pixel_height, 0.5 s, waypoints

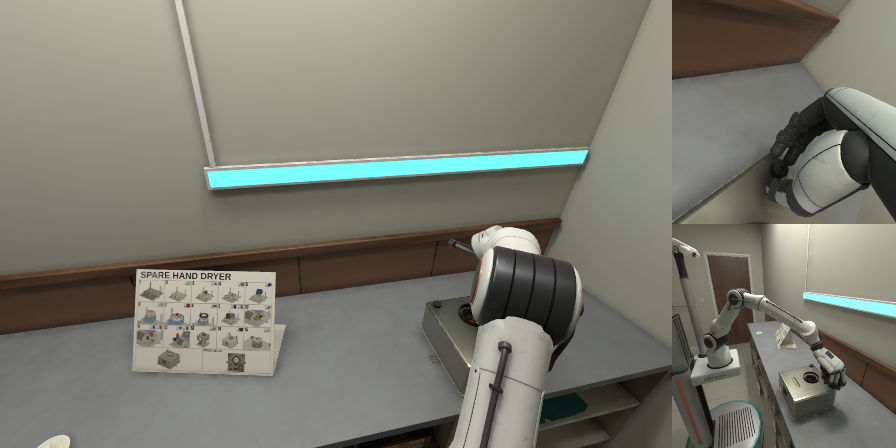R 501 634 709, 3 100 1, 78 -3 62, 28, tips 21 42 177, 34 90 178, 9 91 178, -14 58 93, -30 55 84. Base. Camera 776, 0 47 88, 100 0 0

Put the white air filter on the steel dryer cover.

R488285174500500500499t500500500i500500500m500500501r500500501l500500500 B500500500
